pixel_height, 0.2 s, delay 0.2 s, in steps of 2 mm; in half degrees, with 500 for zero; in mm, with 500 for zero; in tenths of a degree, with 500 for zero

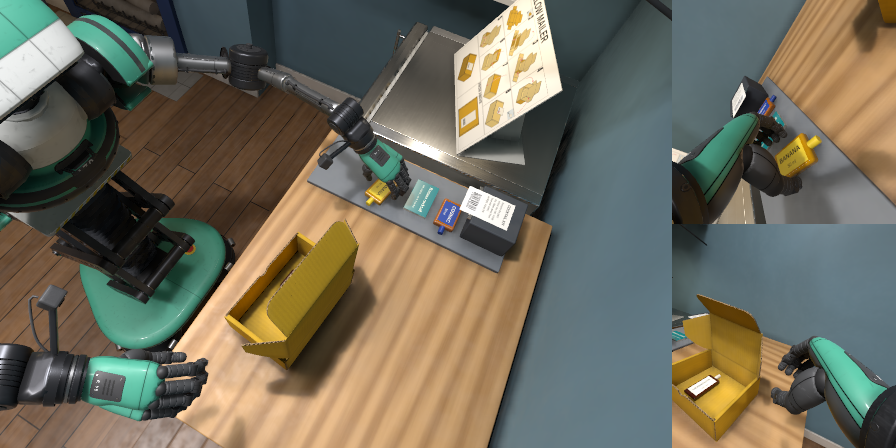R -182 653 112, 49 81 33, 85 -37 -37, 28, tips 15 25 124, 21 68 125, 4 68 125, -12 69 122, -28 71 109. L 169 832 571, 18 97 16, -78 4 62, 65, tips 15 -7 125, 21 -87 125, 4 -87 125, -12 -88 121, -28 -90 109. Base. Camera 1724, 6 87 48, 100 -6 0

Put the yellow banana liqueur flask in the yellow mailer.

R188361535500500500501t500500500i500500500m500500500l500500500 L380188438500501500483t500489500i500511500m500511500r500512500l500512500 B500500500
